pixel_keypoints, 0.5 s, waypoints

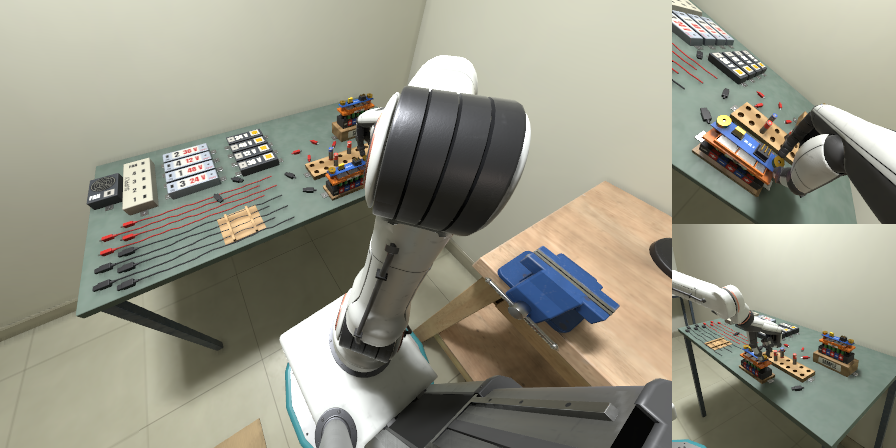R 105 -235 763, -3 54 84, -54 -71 44, 6, tips 18 47 177, 23 86 178, 10 63 99, -14 58 88, -31 58 80. Base. Camera 589, 0 -60 -80

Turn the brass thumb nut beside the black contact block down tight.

R536347499533401496526391502t495495500i507504500m500500499r500500500l501500499 B500500500
